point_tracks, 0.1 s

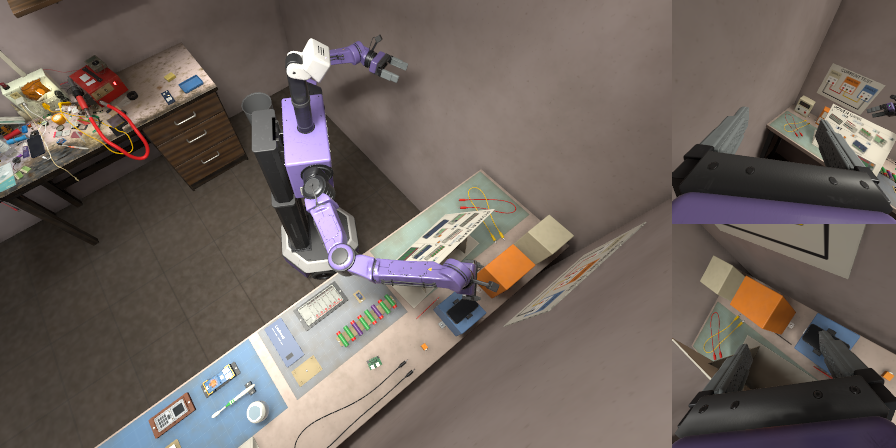R 463 191 1075, 63 22 74, -14 97 -17, 94. L 270 -638 1370, 87 46 -15, -47 73 -50, 94. Base. Camera 1363, -5 -43 -90
0: (463.0, 277.3, 0.986)
1: (476.4, 263.7, 1.085)
2: (474.2, 298.4, 1.065)
10: (373.7, 60.2, 1.388)
11: (394.1, 78.1, 1.341)
12: (404.1, 64.7, 1.399)
base: (0.000, 0.000, 0.000)

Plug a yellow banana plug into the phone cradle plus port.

0: (467.7, 270.5, 0.978)
1: (471.0, 248.2, 1.084)
2: (477.7, 282.3, 1.076)
10: (373.7, 60.1, 1.388)
11: (394.1, 78.0, 1.341)
12: (404.1, 64.7, 1.399)
